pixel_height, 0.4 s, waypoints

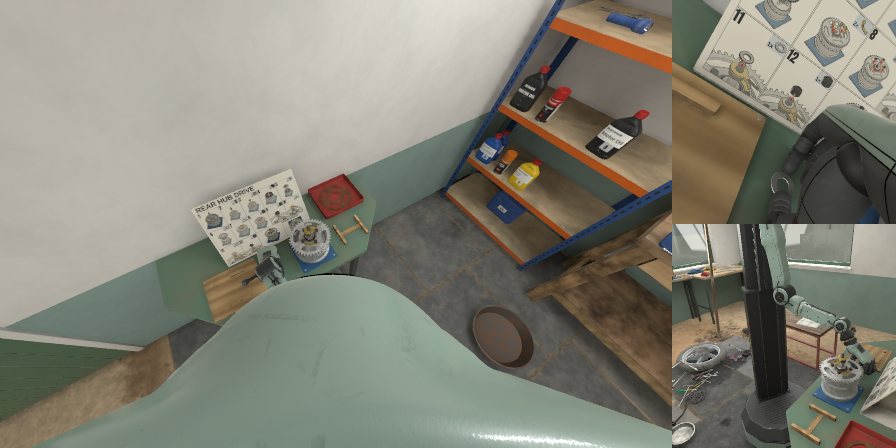R -294 993 398, 0 100 0, -38 0 93, 12, tips 23 34 129, 24 77 131, 8 53 86, -13 49 76. Base. Head -3 58. Camera 992, 0 85 53, 100 0 0

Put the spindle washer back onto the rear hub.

R269261031500500500488t500503499i501496499m500500494r500501495 B500500500
